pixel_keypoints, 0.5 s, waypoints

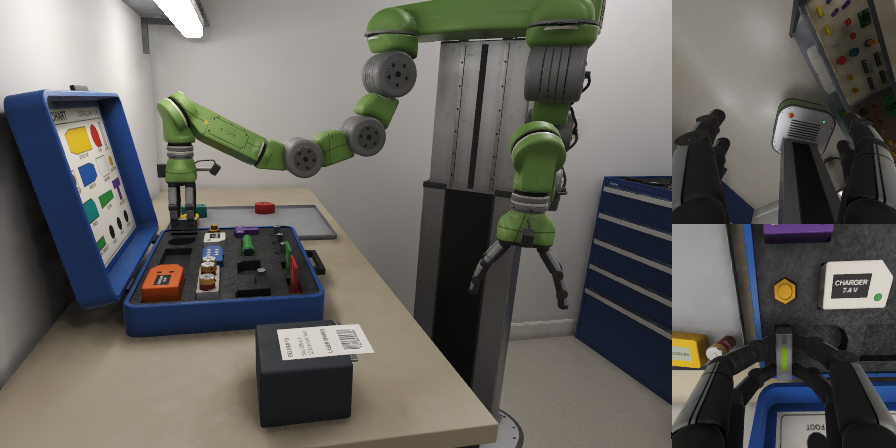R -369 -12 1114, -3 96 26, 22 26 -94, 12, tips 19 -14 146, 18 14 147, -18 14 146, -18 -14 146. L 327 120 829, -3 97 26, -93 -12 35, 126, tips 18 74 147, 18 -74 147, -18 -74 147, -18 74 147. Base. Camera 1225, 3 -97 -26

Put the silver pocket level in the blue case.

R346422504349494499349497509t500515493i500475488m500479490r500522490 L688502500 B500500500
